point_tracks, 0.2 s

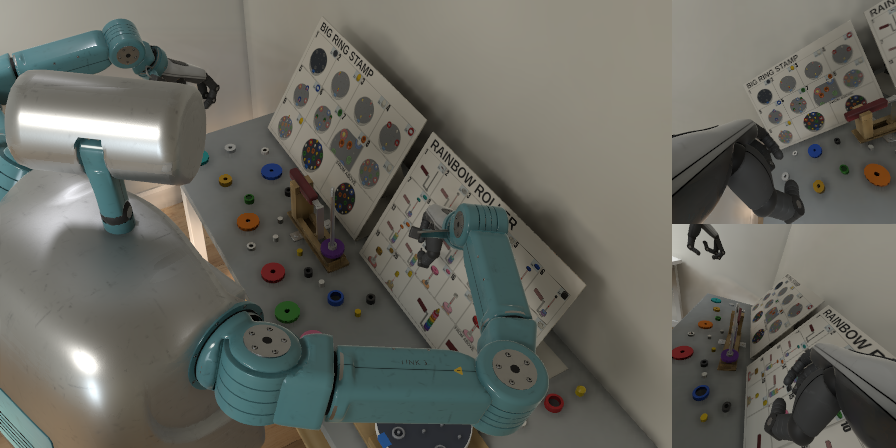R 149 48 1355, -32 63 71, 8 -72 69, 12, tips 17 28 106, 17 67 107, 6 43 74. L -279 -221 1545, 11 78 62, -69 51 -51, 20, tips 16 -22 110, 17 -70 108, 6 -44 72. Base. Camera 1975, 1 -69 -72
0: (447.5, 206.0, 1.271)
1: (419.0, 256.9, 1.344)
2: (419.2, 243.3, 1.366)
3: (0.017, 0.028, 0.106)
4: (0.017, 0.067, 0.107)
5: (0.006, 0.043, 0.074)
10: (183.1, 59.4, 1.471)
11: (189.0, 117.7, 1.535)
12: (204.6, 109.1, 1.556)
13: (0.016, -0.022, 0.110)
14: (0.017, -0.070, 0.108)
15: (0.006, -0.044, 0.072)
base: (0.000, 0.000, 0.000)

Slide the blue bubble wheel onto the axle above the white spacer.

0: (469.1, 211.2, 1.234)
1: (438.7, 263.5, 1.307)
2: (438.7, 249.6, 1.330)
10: (202.9, 72.3, 1.515)
11: (207.0, 130.1, 1.575)
12: (226.1, 119.3, 1.600)
13: (0.016, -0.015, 0.107)
14: (0.016, -0.079, 0.109)
15: (0.006, -0.043, 0.074)
